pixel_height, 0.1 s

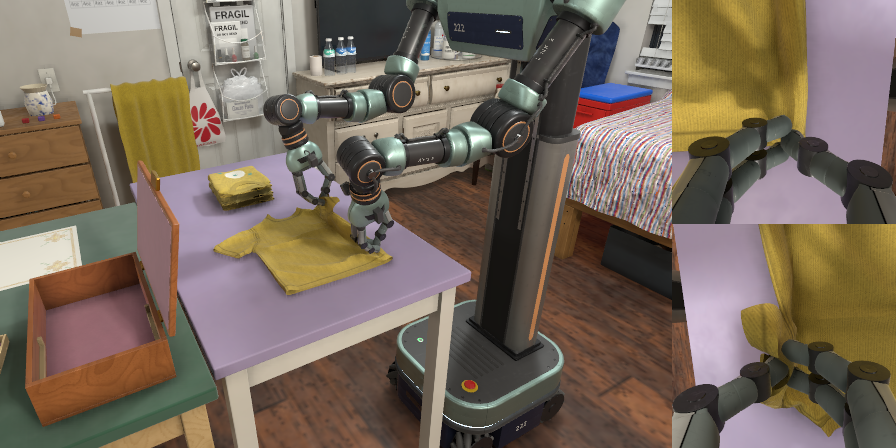R -50 486 1079, 34 94 -3, -84 29 -46, 0, tips 0 -5 141, 12 6 145, -12 7 145. L 67 512 894, 14 93 35, 83 -30 46, 0, tips 0 6 144, 12 -3 146, -12 -3 146. Base. Camera 563, -1 46 89, 100 3 0

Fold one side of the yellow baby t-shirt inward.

R319198076t500517490i500485493m500483492 L374242052501500502501t500506501i500493501m500493501 B500500500
